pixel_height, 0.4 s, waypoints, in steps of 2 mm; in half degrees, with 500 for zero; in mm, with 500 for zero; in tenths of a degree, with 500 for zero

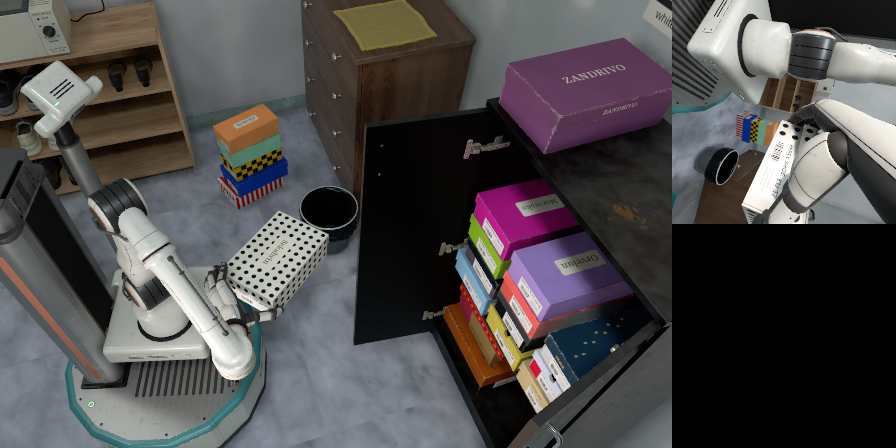R -229 1213 758, 44 50 75, -86 0 50, 136, tips 22 -26 169, 30 159 170, 7 158 172, -17 164 163, -40 150 144. Base. Camera 1870, 0 77 64, 100 0 0

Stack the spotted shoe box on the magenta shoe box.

R248286348501500500500t495532506i500480506m500490502r501490504l500502499 B500500500
